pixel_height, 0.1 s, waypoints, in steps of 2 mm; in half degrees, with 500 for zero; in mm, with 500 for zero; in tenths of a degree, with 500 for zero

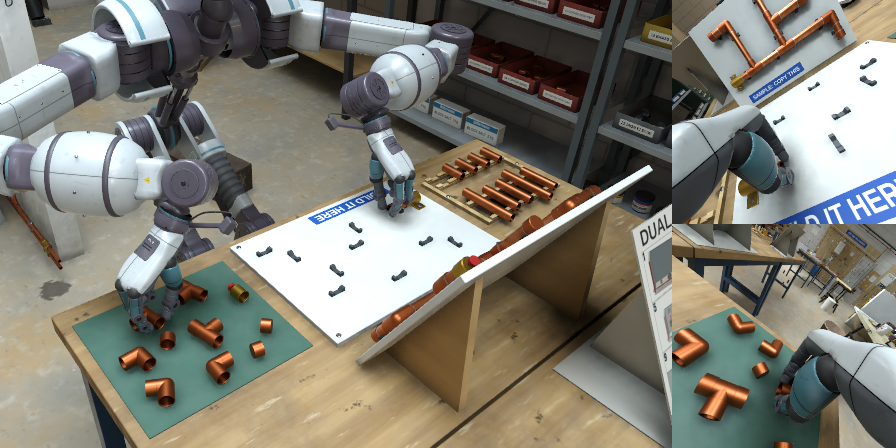R -287 781 814, 0 100 0, -69 1 -72, 10, tips 21 36 153, 24 76 155, 9 55 80. L 149 771 1188, 0 100 0, -69 0 73, 3, tips 21 -41 154, 24 -75 155, 9 -54 93. Base. Camera 1607, 2 57 82, 100 -4 0

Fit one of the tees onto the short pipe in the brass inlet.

R153309423500500500490t502517495i502484494m500500500 L387203421500500500509t500507500i499493500m500500500 B500500500
